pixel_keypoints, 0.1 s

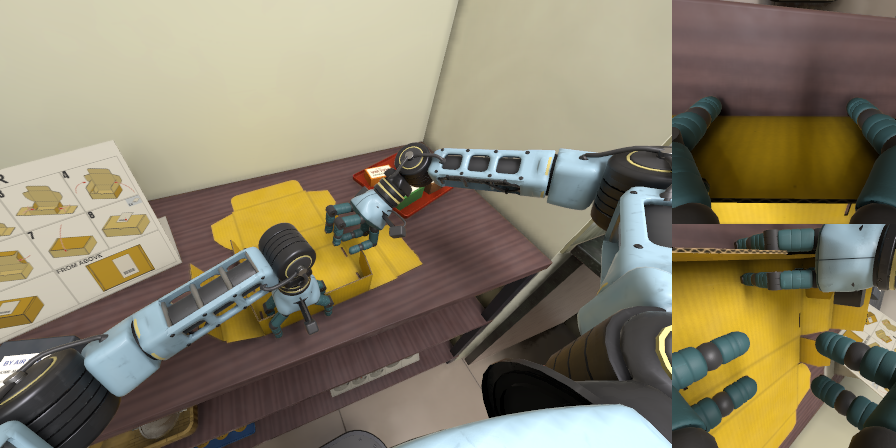R 1 41 583, -69 69 24, -59 -33 -74, 41, tips 19 -30 114, 19 28 112, -19 28 113, -19 -28 112. L -74 188 588, 0 66 75, -91 31 -28, 93, tips 19 54 131, 19 -55 131, -19 -54 131, -19 55 130. Base. Camera 575, 0 -68 -74

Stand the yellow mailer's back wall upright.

R527437550493494557479485562t500501499i500500500m500500500r500500500 L458591521439650516487620514t500500500m500499501r500498502 B500500500
